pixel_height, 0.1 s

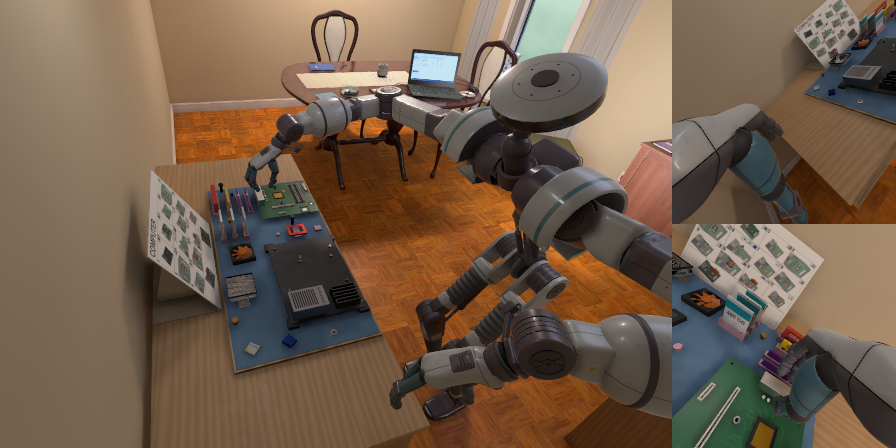R -218 845 1266, 1 100 0, -92 1 -39, 35, tips 21 30 153, 33 85 155, 9 86 154. L 253 713 364, 1 100 -1, 100 -1 -1, 119, tips 22 14 152, 30 -130 154, 6 -130 154. Base. Camera 949, 5 63 78, 100 -9 0

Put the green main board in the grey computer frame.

R260187089500504500501t500499500i500500500m500501500 L432395236500500500500 B500500500
